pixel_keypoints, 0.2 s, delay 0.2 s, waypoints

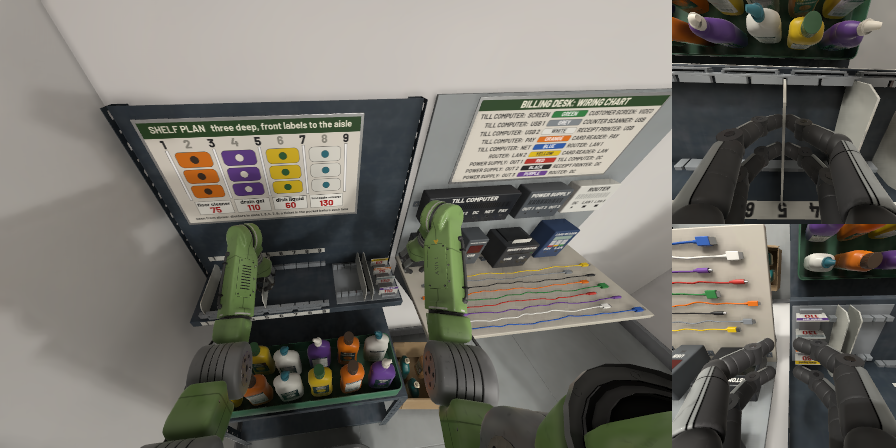R 256 134 732, 3 58 82, -99 11 -4, 20, tips 18 -18 146, 18 18 147, -18 18 147, -18 -18 147. L -258 215 799, -2 70 72, -99 7 -9, 0, tips 19 6 145, 18 -7 145, -18 -7 146, -18 6 146. Base. Camera 1691, 0 -76 -65

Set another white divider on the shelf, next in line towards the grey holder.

R587532500584558500570560500t500500500i500500500m500500500r500500500 L420564514426593512431591512t500480488i500530481m500531480r500470480 B500500500
